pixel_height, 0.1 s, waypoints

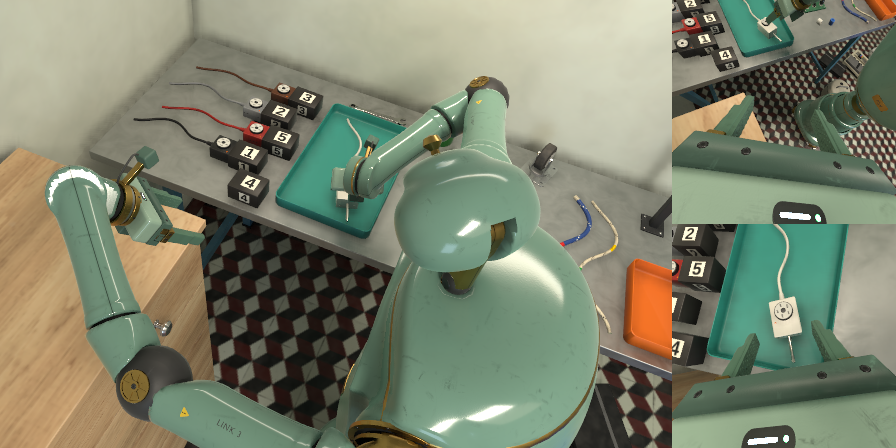R 159 982 898, 1 79 62, 100 0 -1, 74. L -164 789 608, 60 70 39, 55 0 -84, 80. Camera 1092, 10 78 62, 99 -12 0

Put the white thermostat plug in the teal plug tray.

done
